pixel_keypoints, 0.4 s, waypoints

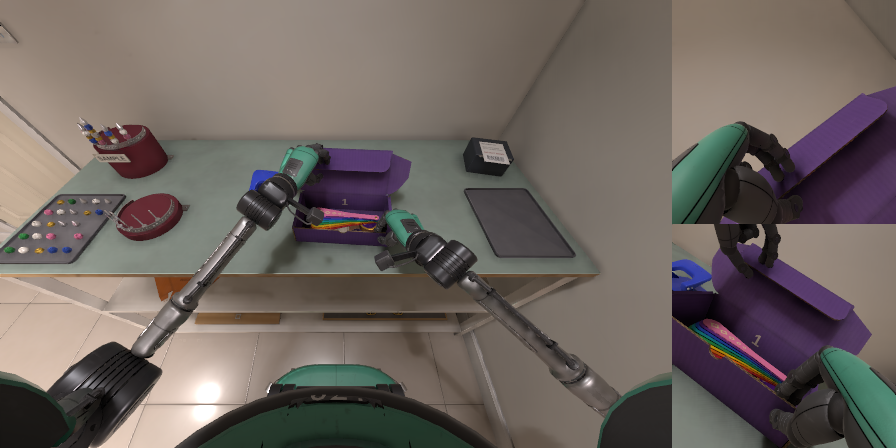R 114 28 570, -22 31 92, -12 -95 29, 0, tips 15 38 124, 23 53 126, 5 50 124, -10 43 56, -22 41 51. L -37 -143 574, 32 -13 94, -28 94 22, 23, tips 15 -27 125, 23 -66 125, 6 -64 123, -10 -40 66, -22 -39 60. Base. Head 0 46. Camera 1304, 0 -61 -79

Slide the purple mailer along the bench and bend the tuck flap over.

R567492501544521501543509501t495513495i498488495m500496497r500500500l500500500 L463407508484427505487407509t500500500i500500501m501506500r500500500l500500500 B500500500 E500500
